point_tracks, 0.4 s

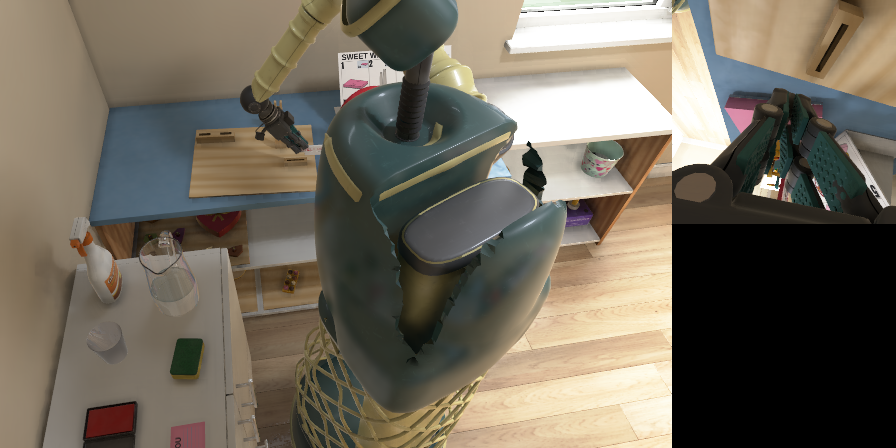R -121 -261 1684, 54 49 69, -11 -77 63, 5. Base. Camera 1230, 3 -65 -76
0: (276.2, 121.6, 1.602)
1: (298.8, 146.9, 1.676)
2: (298.3, 141.8, 1.692)
base: (0.000, 0.000, 0.000)

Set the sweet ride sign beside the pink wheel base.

0: (305.0, 125.9, 1.573)
1: (327.1, 150.1, 1.649)
2: (326.4, 146.0, 1.662)
